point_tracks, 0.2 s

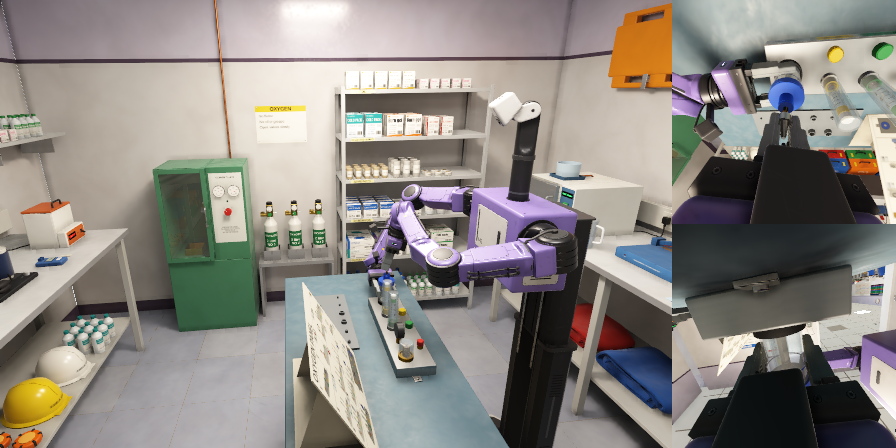R 188 254 1481, 12 45 -89, 99 -5 11, 51. L 181 151 1450, -25 90 34, -13 32 -94, 16. Base. Camera 792, -1 -95 -32
0: (378.3, 273.1, 1.587)
1: (376.0, 291.8, 1.477)
2: (394.7, 290.5, 1.485)
10: (394.7, 235.1, 1.409)
11: (384.6, 266.5, 1.434)
12: (384.7, 262.4, 1.467)
base: (0.000, 0.000, 0.000)

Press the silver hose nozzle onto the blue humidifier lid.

0: (378.2, 273.6, 1.588)
1: (377.3, 292.5, 1.479)
2: (393.3, 291.3, 1.485)
10: (394.7, 235.3, 1.410)
11: (384.6, 265.8, 1.441)
12: (384.7, 263.5, 1.460)
